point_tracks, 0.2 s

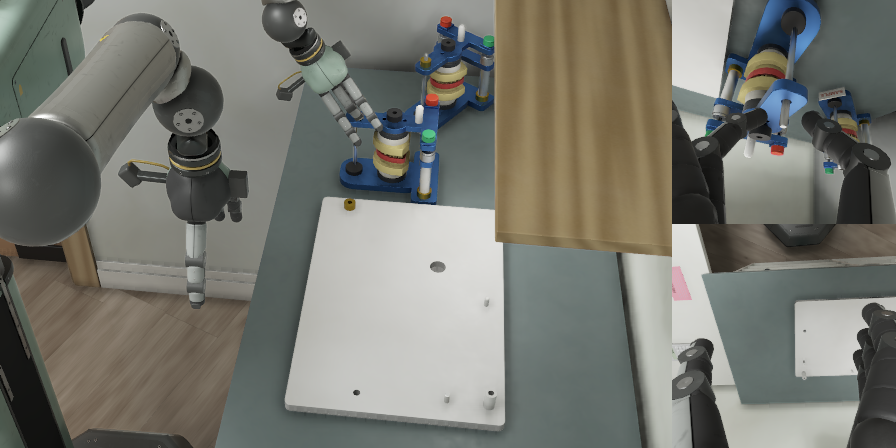R -161 34 1179, 0 72 70, 9 -69 72, 126, tips 0 -75 145, 23 74 147, 0 74 147, -23 74 147. L 33 -217 1732, 51 55 66, -26 -63 73, 30, tips 0 25 145, 23 -96 135, 0 -23 147, -23 -93 136. Base. Camera 1223, 0 -72 -70
0: (197.6, 178.2, 1.095)
1: (196.0, 293.0, 1.126)
2: (217.6, 210.2, 1.231)
3: (0.000, -0.075, 0.145)
4: (0.023, 0.074, 0.147)
5: (0.000, 0.074, 0.147)
6: (-0.023, 0.074, 0.147)
10: (318.9, 62.8, 1.652)
11: (349.2, 98.3, 1.750)
12: (356.7, 113.0, 1.713)
13: (0.000, 0.025, 0.145)
14: (0.023, -0.096, 0.135)
15: (0.000, -0.023, 0.147)
16: (-0.023, -0.093, 0.136)
base: (0.000, 0.000, 0.000)

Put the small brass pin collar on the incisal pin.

0: (197.7, 178.2, 1.095)
1: (196.1, 293.1, 1.126)
2: (217.7, 210.2, 1.231)
10: (318.9, 62.6, 1.652)
11: (348.9, 97.5, 1.752)
12: (357.1, 113.6, 1.711)
13: (0.000, 0.027, 0.145)
14: (0.023, -0.100, 0.131)
15: (0.000, -0.025, 0.147)
16: (-0.023, -0.102, 0.130)
